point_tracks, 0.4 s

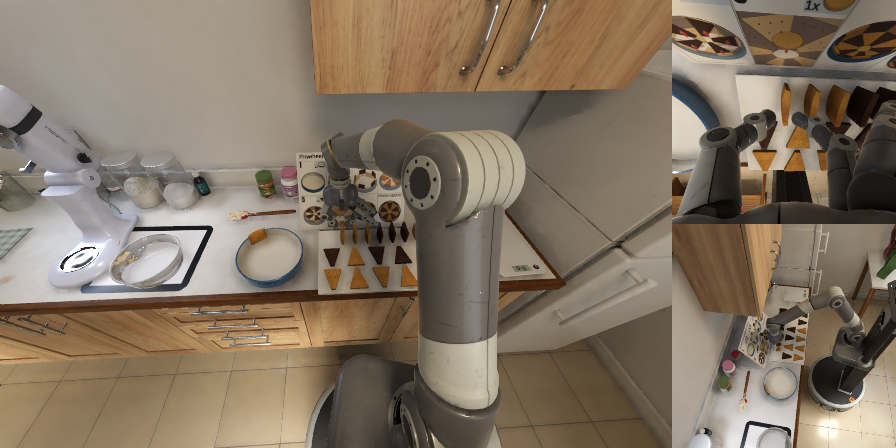R 19 -6 814, 4 67 74, 100 -7 0, 21, tips 0 -23 176, 30 123 159, 0 21 178, -30 123 159. Base. Head 11 47. Camera 695, 0 -68 -73
0: (339.5, 196.0, 0.725)
1: (334.8, 221.6, 0.814)
2: (346.0, 220.9, 0.814)
3: (0.000, -0.023, 0.176)
4: (0.030, 0.123, 0.159)
5: (0.000, 0.021, 0.178)
6: (-0.030, 0.123, 0.159)
base: (0.000, 0.000, 0.000)
head: (0.186, 0.822)

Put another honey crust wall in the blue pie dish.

0: (340.1, 196.4, 0.727)
1: (335.6, 222.0, 0.815)
2: (346.8, 221.2, 0.815)
4: (0.030, 0.125, 0.156)
6: (-0.030, 0.125, 0.156)
head: (0.184, 0.821)
